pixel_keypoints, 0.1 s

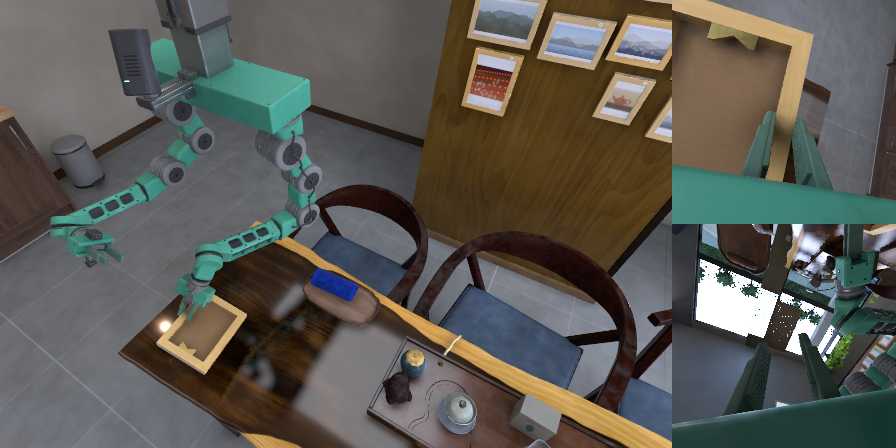R -656 110 1122, 84 42 -35, 42 -10 90, 37. L -507 311 1261, -44 85 29, -87 -49 8, 22. Base. Camera 1289, 0 -69 -72

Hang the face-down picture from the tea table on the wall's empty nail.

R253528494266555489286550488 L361584474341620473346626475
